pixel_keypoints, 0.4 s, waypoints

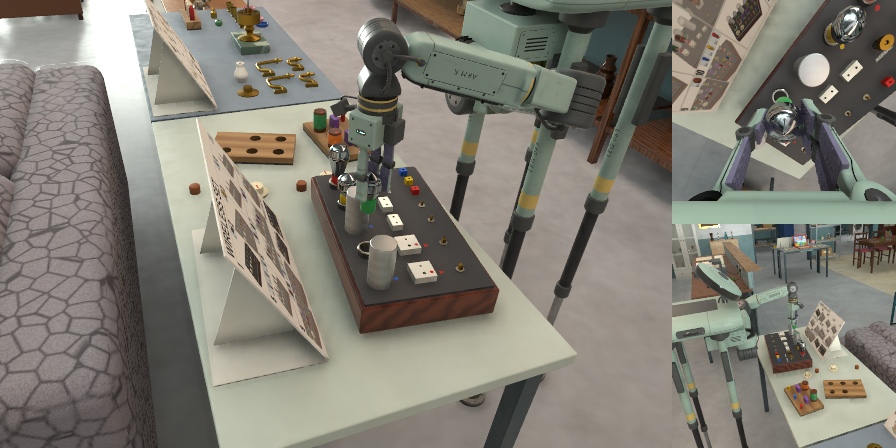R 61 -69 949, -3 79 61, 60 -47 65, 41. Base. Camera 727, 3 -80 -60

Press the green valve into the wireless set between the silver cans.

R538407533525501534542482526 B500500500
